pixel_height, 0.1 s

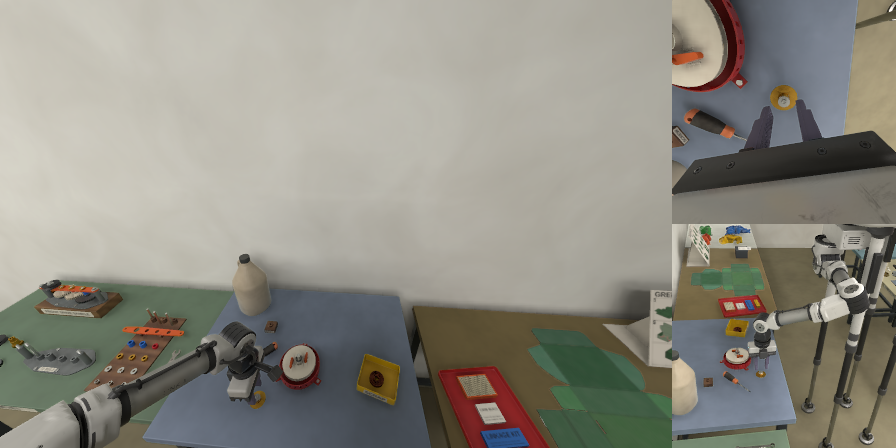R -224 701 310, 0 100 0, -4 0 -100, 33. Base. Camera 749, 0 49 87, 100 0 0

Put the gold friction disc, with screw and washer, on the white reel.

R254393034 B500500500
